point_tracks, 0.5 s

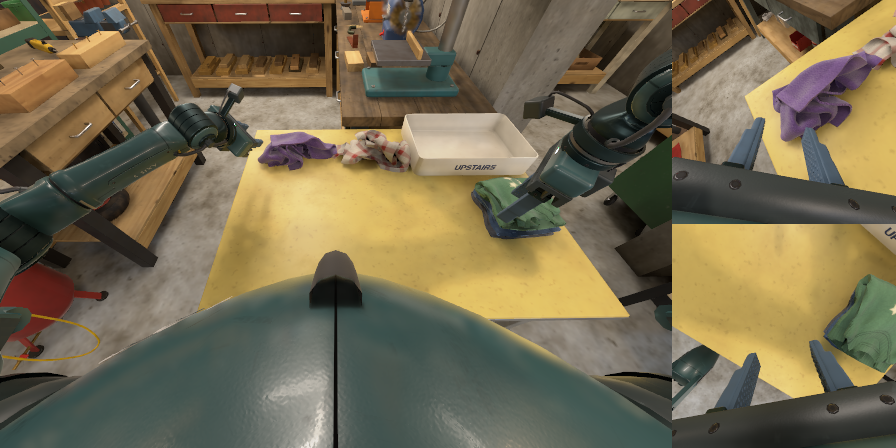R 314 -37 401, -7 46 89, 67 -64 38, 58. L -228 -238 614, 15 -29 94, 69 72 11, 44. Base. Head 0 54. Camera 1324, 0 -58 -81
0: (585.1, 151.8, 0.295)
1: (505.2, 215.8, 0.386)
2: (521.6, 188.9, 0.416)
10: (222.8, 130.3, 0.501)
11: (258.8, 143.4, 0.618)
12: (241.3, 125.3, 0.611)
base: (0.000, 0.000, 0.000)
head: (-0.001, 0.948)

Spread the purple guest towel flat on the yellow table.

0: (585.0, 151.8, 0.295)
1: (505.1, 215.9, 0.386)
2: (521.5, 188.9, 0.416)
10: (216.2, 137.2, 0.508)
11: (253.5, 146.7, 0.623)
12: (242.1, 126.1, 0.610)
head: (-0.001, 0.947)
